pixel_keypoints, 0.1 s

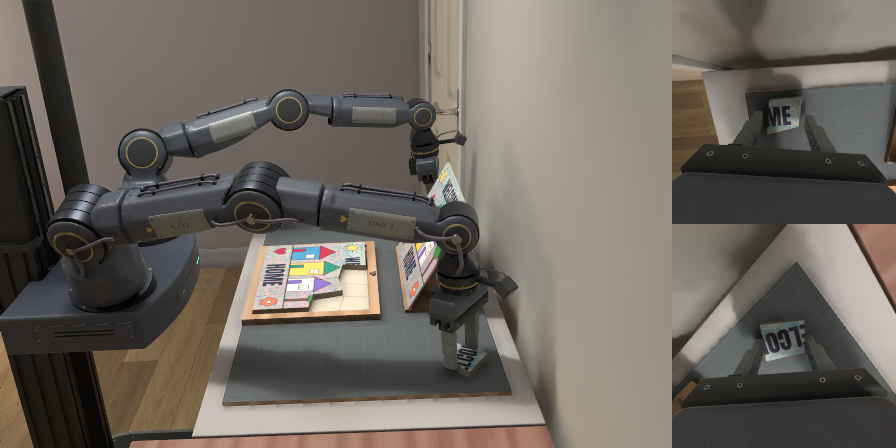R 208 212 1166, 10 92 37, -62 35 -71, 59. L 244 -59 1748, 20 91 37, -16 40 -90, 60. Base. Camera 697, -6 -92 -39

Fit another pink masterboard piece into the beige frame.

R620581496633662495612694497 L589395500 B500500500
